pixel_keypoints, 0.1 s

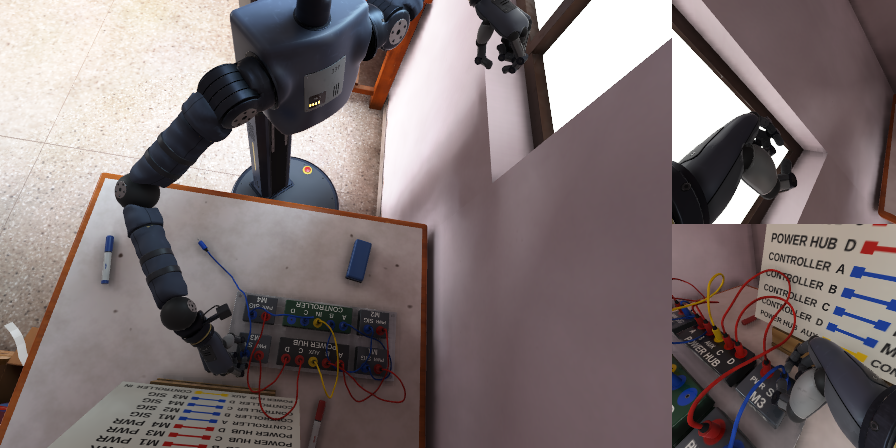R -230 333 907, 41 24 88, 20 92 -34, 3, tips 20 34 106, 18 58 107, 7 45 63, -10 43 56, -22 42 51. L 328 -310 723, 17 69 71, -62 -48 62, 12, tips 17 -28 106, 17 -66 108, 6 -43 74, -10 -40 66, -21 -39 60. Base. Camera 1044, 16 -35 -92

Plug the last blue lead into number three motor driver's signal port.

R376699501409683502410701500t500497500i500503500m500500501r500500500l500500500 L668175499651270502667276496t500500500i500500500m500500500r500500500l500500501 B500500500
